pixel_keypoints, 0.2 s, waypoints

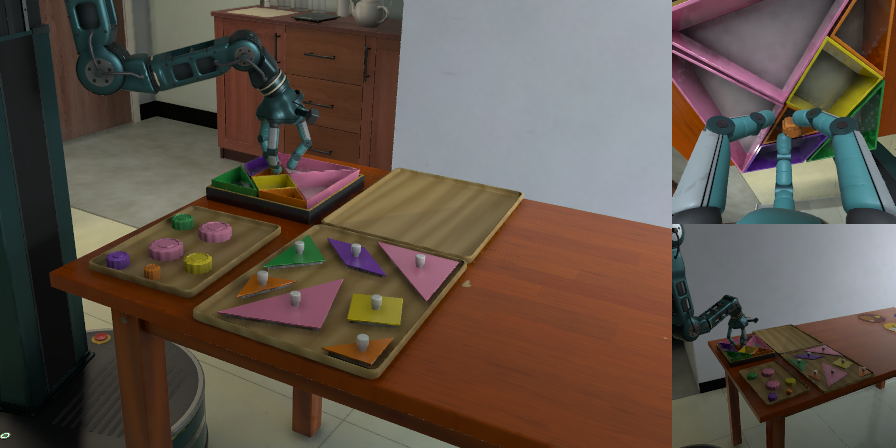R -114 -124 1449, -4 91 40, -96 8 -27, 25, tips 0 -21 151, 18 10 151, -18 10 152. Base. Camera 530, 4 -91 -40

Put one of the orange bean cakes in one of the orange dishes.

R444320498458404500429407497t500491502i508505501m492505501 B500500500
